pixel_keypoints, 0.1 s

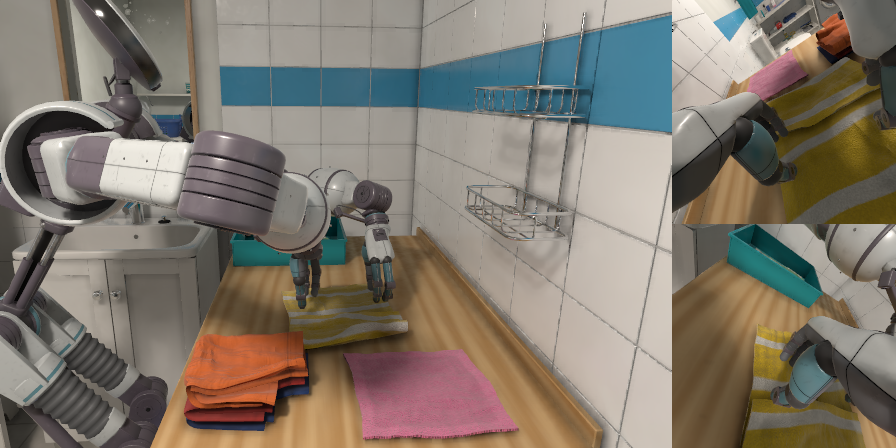R -77 179 1199, -1 97 26, 17 -25 95, 52, tips 21 21 153, 30 94 155, 6 94 155. L 104 171 1236, -1 97 26, -22 -25 94, 52, tips 21 -22 153, 30 -94 154, 6 -94 154. Base. Camera 543, 1 -96 -26

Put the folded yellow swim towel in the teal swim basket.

R468537501465614497472595503t500500500i500500500m500500500 L540532501535589498543604504t500500500i500500500m500500500 B500500500
